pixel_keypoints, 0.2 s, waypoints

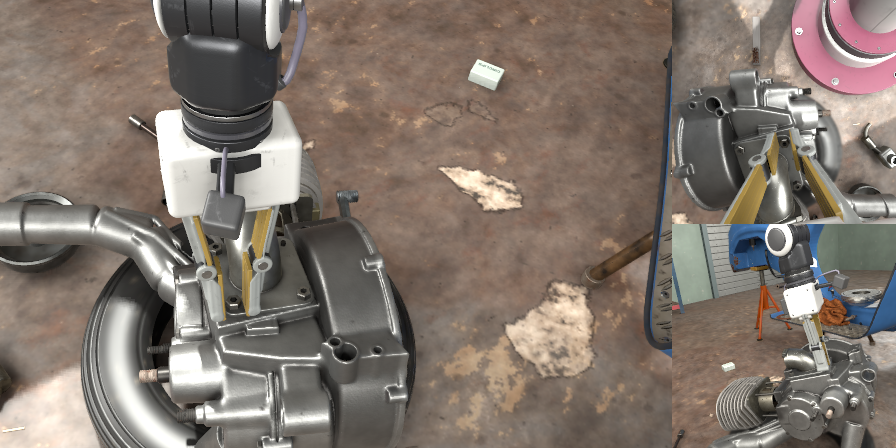R -90 63 610, -7 75 65, -96 13 -26, 18. Camera 871, 10 -60 -79

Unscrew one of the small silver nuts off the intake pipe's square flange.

R390446499415611488373599511
